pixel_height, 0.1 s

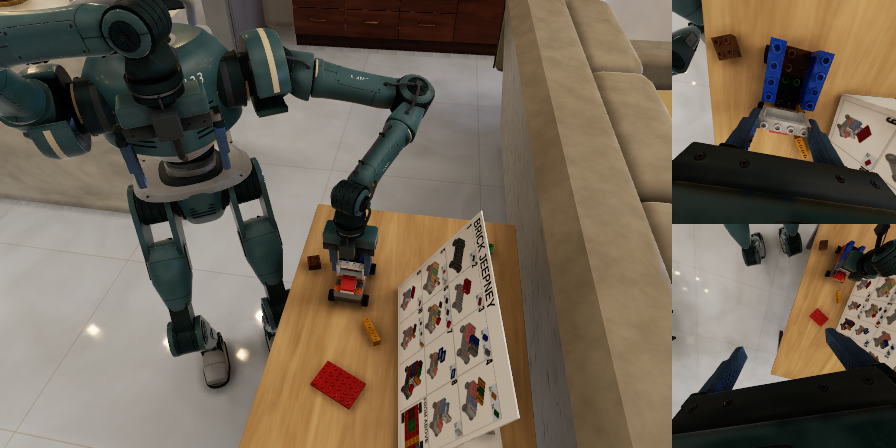R -234 424 550, 0 100 0, 95 0 32, 110. L 8 832 702, 0 100 0, 97 0 -23, 63. Base. Camera 929, -2 70 71, 100 3 0

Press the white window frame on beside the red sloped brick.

R183168505 L349267092500500500490 B500500500
